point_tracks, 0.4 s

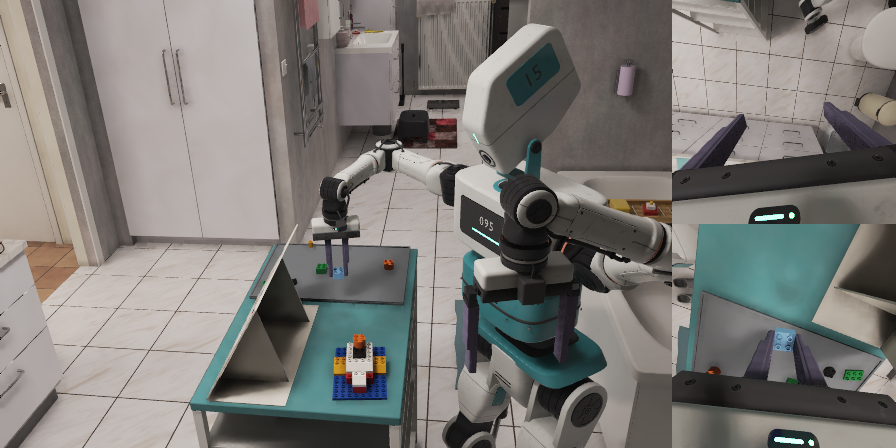R 6 133 1802, 5 87 49, -100 8 -3, 30. L 273 202 961, 6 90 44, 99 -10 7, 128. Base. Camera 1016, -6 -90 -44
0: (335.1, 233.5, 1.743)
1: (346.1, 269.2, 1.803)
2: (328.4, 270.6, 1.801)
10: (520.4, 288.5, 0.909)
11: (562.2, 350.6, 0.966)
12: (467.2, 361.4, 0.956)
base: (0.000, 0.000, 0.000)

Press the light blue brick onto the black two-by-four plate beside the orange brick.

0: (342.6, 249.0, 1.649)
1: (348.5, 286.7, 1.708)
2: (341.1, 287.1, 1.708)
10: (520.4, 288.6, 0.908)
11: (562.1, 350.7, 0.966)
12: (467.1, 361.5, 0.956)
